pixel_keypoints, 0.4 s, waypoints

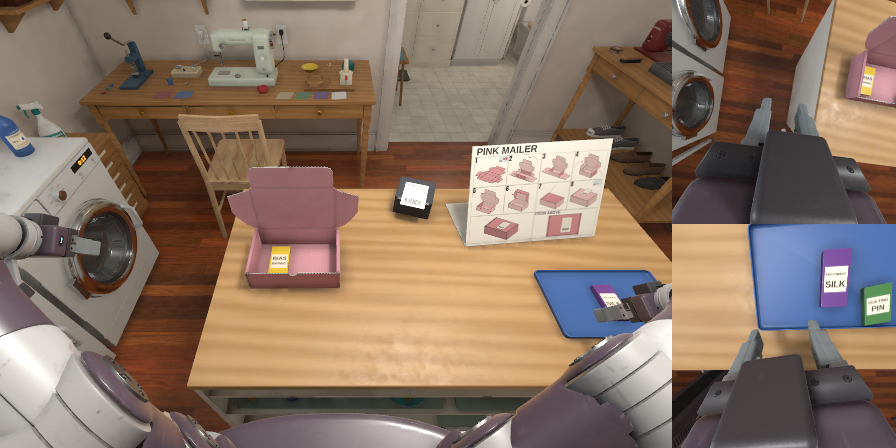R 633 201 739, -5 40 92, 99 -10 9, 66. L -499 48 644, 0 18 98, 100 0 0, 36. Base. Head 0 47. Camera 1653, 0 -68 -73

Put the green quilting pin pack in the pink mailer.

R828617498 L188523503259536502231536502 B500475500 E500500
